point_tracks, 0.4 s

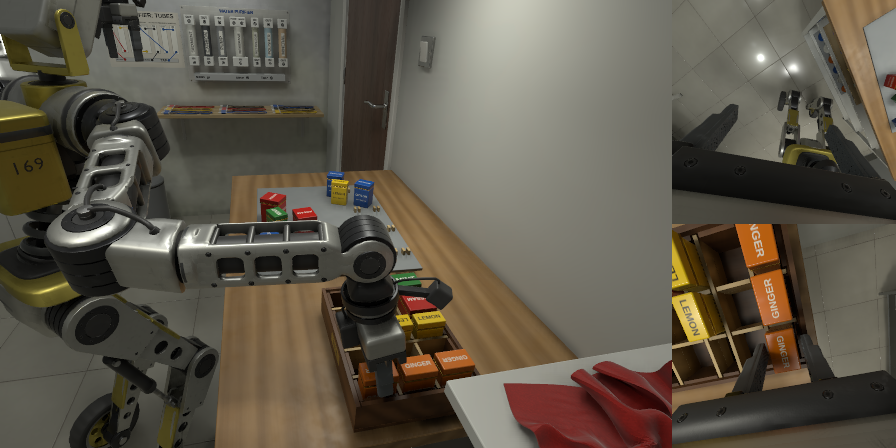R 60 206 525, 13 86 50, 21 47 -86, 42. L -572 -460 1020, -4 88 47, 83 29 -47, 110. Base. Camera 507, 4 -88 -47
0: (370.5, 306.4, 0.465)
1: (371.3, 353.6, 0.551)
2: (385.0, 389.4, 0.498)
10: (114.2, 2.8, 0.964)
11: (138.7, 55.7, 0.990)
12: (111.5, 52.1, 1.051)
base: (0.000, 0.000, 0.000)

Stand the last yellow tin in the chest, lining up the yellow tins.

0: (371.5, 267.3, 0.461)
1: (372.1, 320.3, 0.549)
2: (386.2, 354.5, 0.493)
10: (114.1, 2.7, 0.964)
11: (138.7, 55.7, 0.990)
12: (111.4, 52.0, 1.051)
